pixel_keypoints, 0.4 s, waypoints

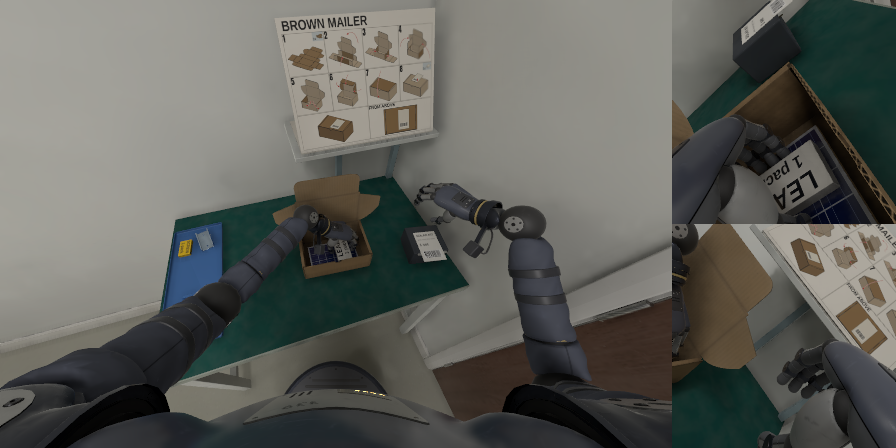R 256 -38 630, -16 17 97, -63 -78 4, 50, tips 15 14 125, 21 79 126, 4 79 125, -12 80 122, -28 82 109. L 23 89 807, 3 60 80, -97 20 -12, 57, tips 15 -9 124, 21 -81 125, 4 -81 126, -13 -81 122, -27 -78 110. Base. Head 0 52. Camera 1469, 0 -62 -79

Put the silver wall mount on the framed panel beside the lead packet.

R618460500596491501582466500t500500500i500500500r500500500 L501484394490523410517515407t500503500i500494500m500495500r500494500l500489500 B500500500 E500499
